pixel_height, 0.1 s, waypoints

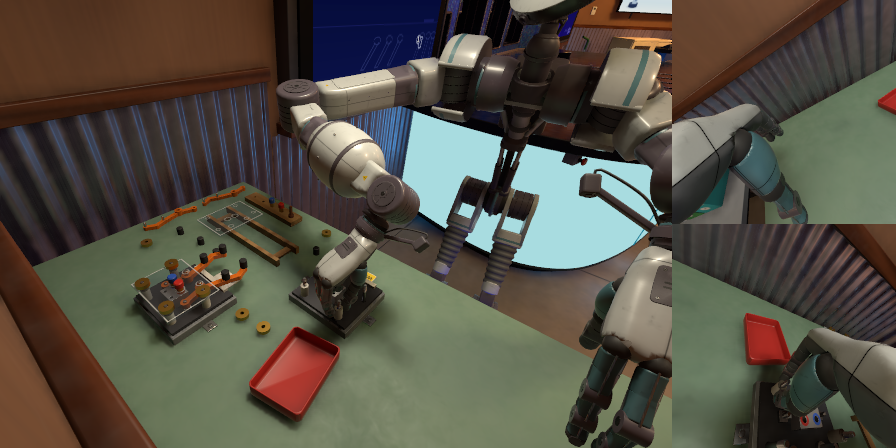R 24 542 490, -3 100 -1, -89 -3 -45, 6, tips 22 39 154, 24 74 156, 9 56 78. L 311 359 221, -1 100 0, 55 1 84, 119, tips 21 14 152, 30 -130 154, 6 -130 154. Base. Camera 600, 2 56 83, 100 -4 0

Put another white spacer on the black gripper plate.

R338293090500500500506t501494500i500506500m500500501 L589380241500500499500 B499500500
